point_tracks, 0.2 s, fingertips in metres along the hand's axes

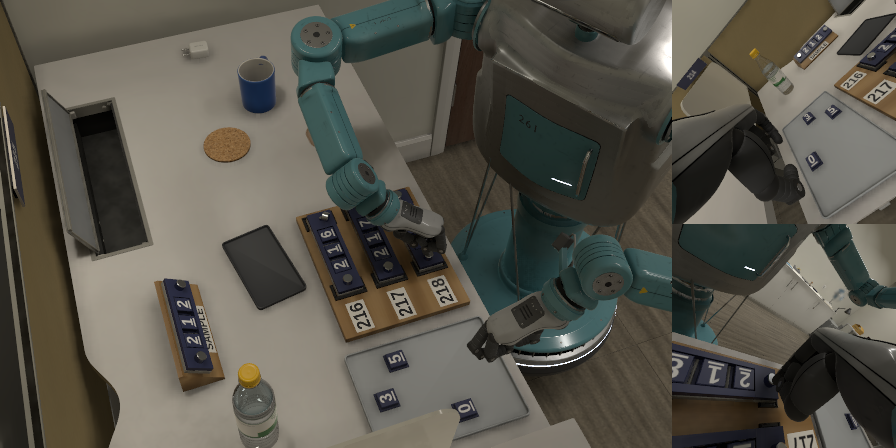R 164 49 1449, 17 63 76, 97 4 -25, 0, tips 21 44 80, 17 47 124, 6 44 75. L 254 194 1209, 0 62 79, 95 -26 20, 22, tips 16 -21 107, 16 -73 108, 7 -44 74. Base. Camera 1228, 0 -62 -79
0: (418.9, 207.6, 1.359)
1: (419.4, 249.8, 1.452)
2: (430.3, 250.3, 1.447)
3 thumb: (0.021, 0.044, 0.080)
4 index: (0.017, 0.047, 0.124)
5 middle: (0.006, 0.044, 0.075)
10: (515.8, 308.2, 1.114)
11: (513.9, 346.1, 1.213)
12: (488.8, 354.1, 1.204)
13 thumb: (0.016, -0.021, 0.107)
14 index: (0.016, -0.073, 0.108)
15 middle: (0.007, -0.044, 0.074)
base: (0.000, 0.000, 0.000)

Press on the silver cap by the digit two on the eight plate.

0: (419.7, 203.2, 1.356)
1: (420.0, 245.8, 1.449)
2: (430.9, 246.4, 1.444)
4 index: (0.017, 0.046, 0.124)
10: (515.9, 307.7, 1.114)
11: (513.9, 345.6, 1.212)
12: (488.9, 353.6, 1.204)
14 index: (0.016, -0.072, 0.108)
15 middle: (0.007, -0.044, 0.073)
